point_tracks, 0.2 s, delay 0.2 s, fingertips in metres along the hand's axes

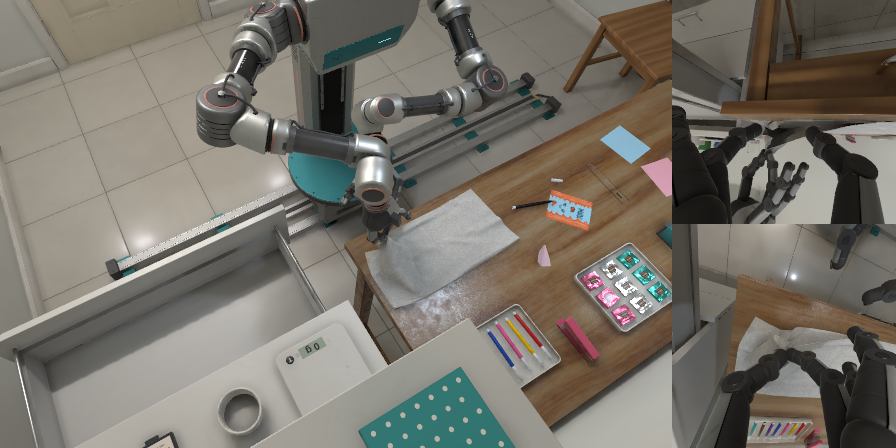R 116 25 1163, 16 49 86, 61 -73 30, 0, tips 0 -4 145, 23 77 145, 0 9 148, -23 78 145. L 123 -62 1265, 16 98 13, 98 -17 10, 50, tips 0 35 145, 23 -103 129, 0 -33 147, -23 -102 129. Base. Camera 1857, 1 -49 -87
0: (377.6, 208.1, 1.060)
1: (379.5, 236.1, 1.160)
2: (384.1, 230.1, 1.166)
3 thumb: (0.000, -0.004, 0.145)
4 index: (0.023, 0.077, 0.145)
5 middle: (0.000, 0.009, 0.148)
6 ring: (-0.023, 0.078, 0.145)
10: (373.9, 155.9, 1.250)
11: (393.0, 198.0, 1.269)
12: (367.8, 202.4, 1.261)
13 thumb: (0.000, 0.035, 0.145)
14 index: (0.023, -0.103, 0.129)
15 middle: (0.000, -0.033, 0.147)
16 ring: (-0.023, -0.102, 0.129)
base: (0.000, 0.000, 0.000)

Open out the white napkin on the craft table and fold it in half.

0: (376.7, 208.0, 1.063)
1: (378.6, 235.9, 1.163)
2: (383.2, 230.0, 1.169)
3 thumb: (0.000, 0.031, 0.118)
5 middle: (0.000, -0.043, 0.101)
10: (373.9, 155.9, 1.250)
11: (392.9, 198.1, 1.269)
12: (367.9, 202.4, 1.262)
15 middle: (0.000, -0.033, 0.146)
16 ring: (-0.023, -0.103, 0.129)
